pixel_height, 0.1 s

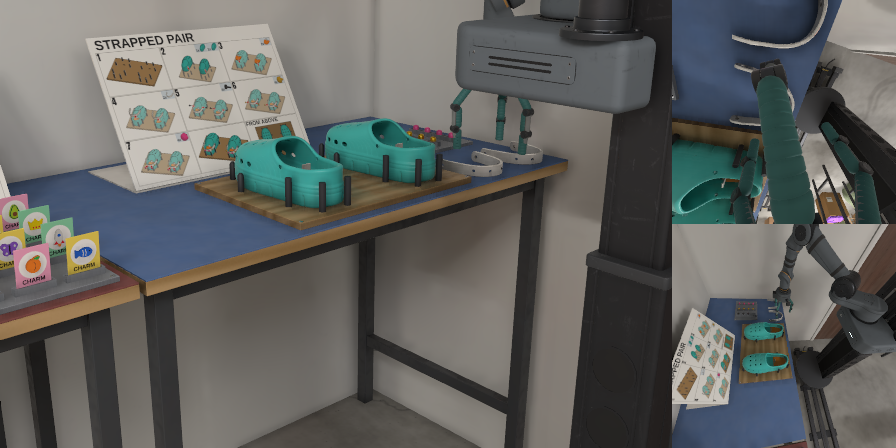R 307 397 1639, 0 100 -1, 99 0 16, 128. Base. Camera 449, 0 32 95, 100 0 0

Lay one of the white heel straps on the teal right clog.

R489158031501500499500
